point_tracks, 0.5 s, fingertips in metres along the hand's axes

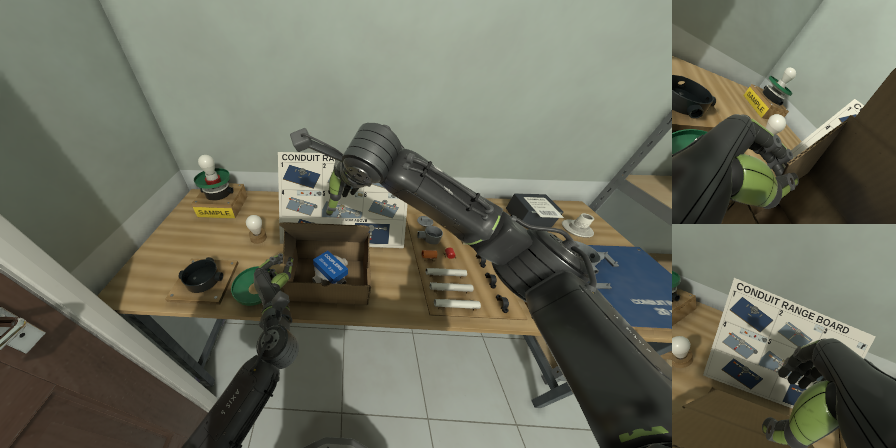R -8 -55 552, -29 63 72, 13 -72 68, 50, tips 15 14 124, 21 80 125, 4 80 125, -12 80 121, -28 82 109. L -132 95 647, 38 -48 79, 91 37 -20, 0, tips 16 -38 124, 23 -52 125, 5 -50 123, -11 -43 56, -22 -41 51. Base. Camera 1433, 0 -75 -67
0: (349.0, 154.2, 0.465)
1: (329.0, 209.2, 0.528)
2: (333.3, 188.6, 0.576)
3 thumb: (0.015, 0.014, 0.124)
4 index: (0.021, 0.080, 0.125)
5 middle: (0.004, 0.080, 0.125)
6 ring: (-0.012, 0.080, 0.121)
7 little: (-0.028, 0.082, 0.109)
10: (256.5, 291.0, 0.552)
11: (288.4, 260.5, 0.645)
12: (281.8, 257.5, 0.649)
13 thumb: (0.016, -0.038, 0.124)
14 index: (0.023, -0.052, 0.125)
15 middle: (0.005, -0.050, 0.123)
16 ring: (-0.011, -0.043, 0.056)
17 little: (-0.022, -0.041, 0.051)
base: (0.000, 0.000, 0.000)

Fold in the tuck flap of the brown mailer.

0: (317.9, 172.3, 0.453)
1: (306.4, 227.8, 0.517)
2: (310.4, 204.7, 0.564)
7 little: (-0.028, 0.081, 0.109)
10: (256.8, 291.7, 0.556)
11: (288.4, 261.7, 0.650)
12: (281.9, 258.7, 0.654)
13 thumb: (0.014, -0.068, 0.109)
14 index: (0.019, -0.035, 0.117)
15 middle: (0.005, -0.048, 0.122)
16 ring: (-0.011, -0.042, 0.056)
17 little: (-0.021, -0.041, 0.051)
